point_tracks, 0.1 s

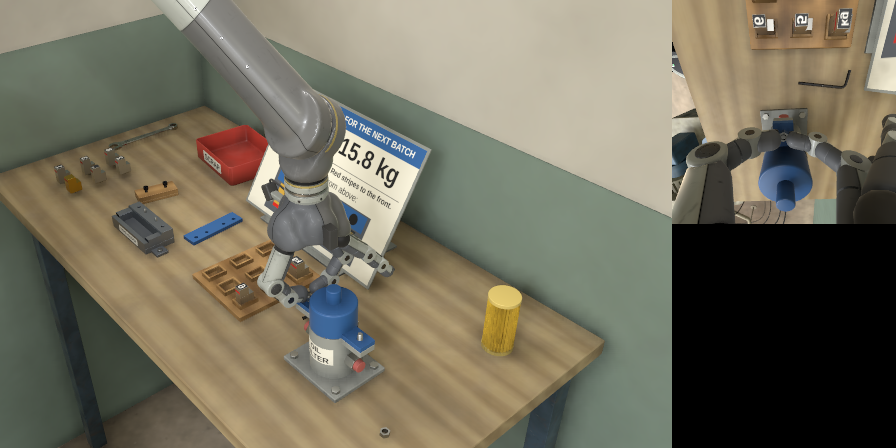R -41 105 1128, 0 83 56, 82 -32 48, 6, tips 0 -16 158, 30 124 158, 0 13 160, -30 124 158. Base. Camera 818, 0 -83 -56
0: (306.3, 226.5, 1.061)
1: (300.6, 296.5, 1.122)
2: (314.9, 290.3, 1.134)
3: (0.000, -0.016, 0.158)
4: (0.030, 0.124, 0.158)
5: (0.000, 0.013, 0.160)
6: (-0.030, 0.124, 0.158)
base: (0.000, 0.000, 0.000)

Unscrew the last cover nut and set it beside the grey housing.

0: (305.6, 227.0, 1.061)
1: (303.7, 297.6, 1.120)
2: (310.5, 290.2, 1.134)
3: (0.000, -0.011, 0.155)
4: (0.030, 0.116, 0.164)
5: (0.000, 0.004, 0.155)
6: (-0.030, 0.116, 0.164)
